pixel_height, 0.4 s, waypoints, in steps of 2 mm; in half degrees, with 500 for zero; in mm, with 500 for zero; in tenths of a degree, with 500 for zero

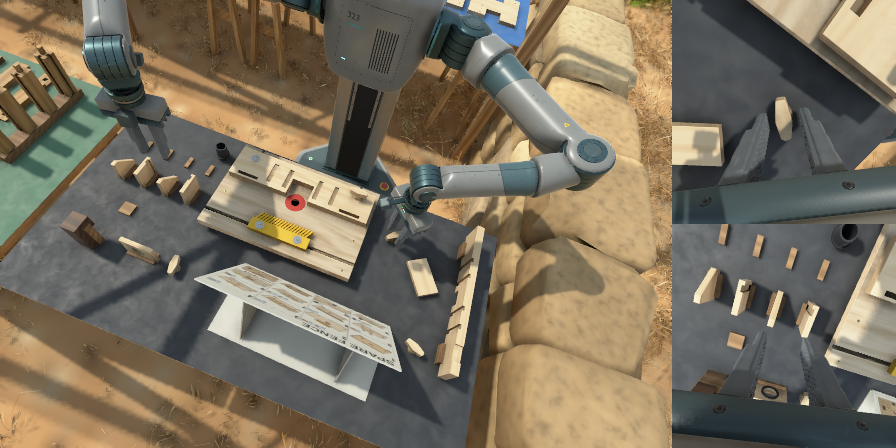R -351 747 583, 0 100 1, 98 0 -17, 42. L 292 913 477, 0 100 0, -39 0 92, 38. Base. Camera 1748, 11 87 48, 99 -13 0

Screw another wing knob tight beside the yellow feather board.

R154149500 L394234413500500500500 B500500500
